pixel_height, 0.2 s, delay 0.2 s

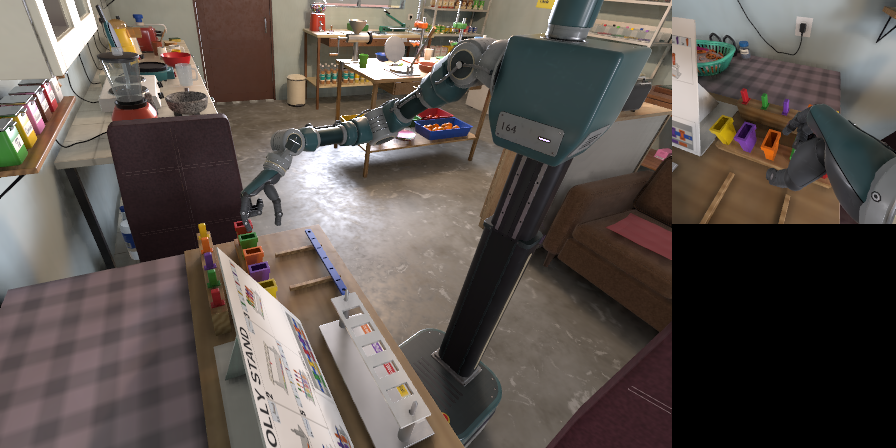R -153 517 716, 22 83 -51, -91 -1 -41, 38, tips 15 10 124, 15 83 125, 6 44 74, -10 40 66, -22 39 60. Camera 673, 3 58 82, 100 -6 0

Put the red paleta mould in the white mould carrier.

R243207146484501493501t500500500i500500500m500500500r500500500l500500500
